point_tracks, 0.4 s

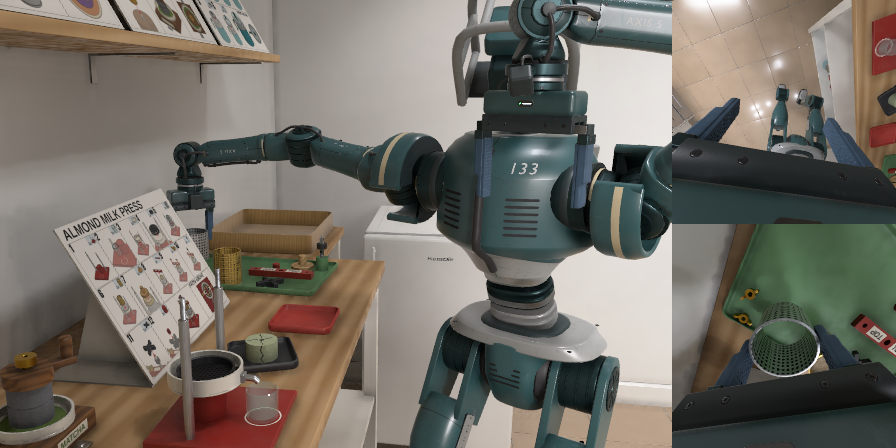R -365 32 1618, 0 98 20, 85 -10 52, 77. L 235 -39 777, 0 98 21, -76 -14 63, 110. Base. Camera 491, 0 -98 -21
0: (189.5, 188.8, 1.594)
1: (172.8, 237.7, 1.593)
2: (209.6, 233.4, 1.643)
10: (533.9, 90.4, 0.751)
11: (479.5, 185.7, 0.818)
12: (581.3, 196.8, 0.735)
base: (0.000, 0.000, 0.000)

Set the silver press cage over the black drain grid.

0: (187.7, 151.2, 1.574)
1: (172.0, 200.7, 1.574)
2: (207.1, 197.7, 1.621)
10: (534.3, 90.3, 0.751)
11: (479.7, 185.5, 0.817)
12: (581.7, 196.7, 0.735)
